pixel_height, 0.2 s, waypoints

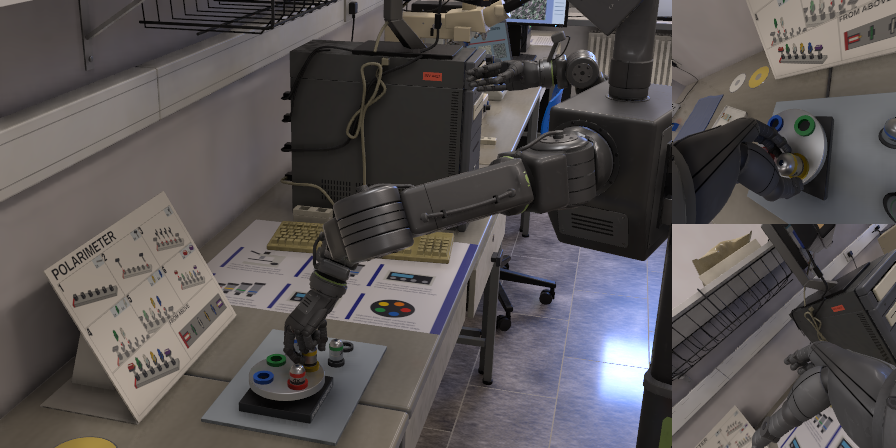R 311 400 1892, -89 16 -42, -42 6 91, 81, tips 13 -10 103, 18 89 104, 3 90 105, -11 90 102, -24 88 86. L -45 778 1403, 17 98 12, 84 -20 50, 32, tips 13 -17 105, 20 -62 105, 5 -61 105, -8 -33 55, -18 -33 50. Base. Camera 871, 0 36 93, 100 0 0

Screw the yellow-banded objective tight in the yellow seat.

R483076471500500500500 L308349094498408500499t500500500i500499500m500500500r500500500l501500498 B500500500
